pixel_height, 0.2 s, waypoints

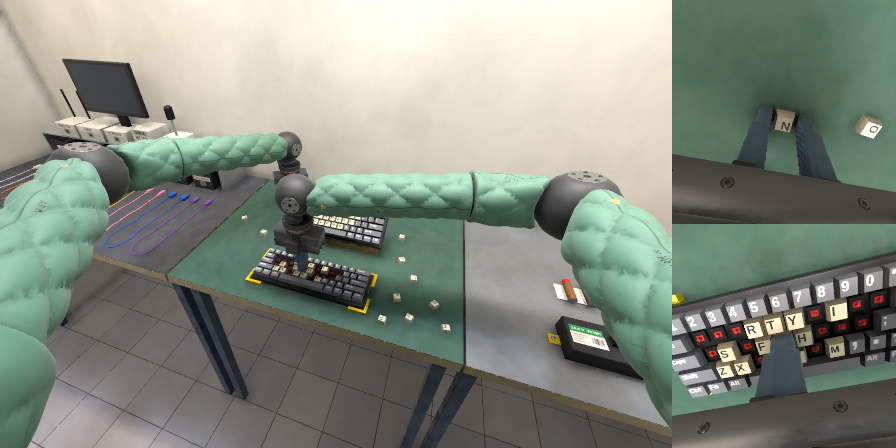R -84 529 529, 0 100 0, 95 0 -33, 0. L -149 559 865, 0 100 0, 96 0 26, 25. Camera 572, 0 60 80, 100 0 0

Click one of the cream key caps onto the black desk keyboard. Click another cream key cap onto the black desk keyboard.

R302267036500500500501 L292202013500500500475
